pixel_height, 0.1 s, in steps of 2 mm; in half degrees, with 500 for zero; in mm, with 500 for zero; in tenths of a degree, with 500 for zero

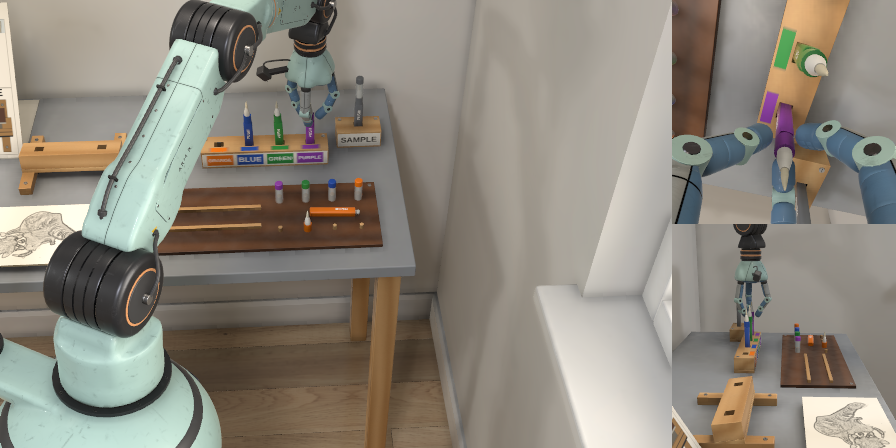R -35 1107 1427, 0 100 0, 18 0 98, 20, tips 0 -18 146, 16 9 147, -15 9 146. Base. Camera 2015, 1 70 71, 100 -1 0

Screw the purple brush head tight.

R309113454500496500501t500501500i499500500m500500500
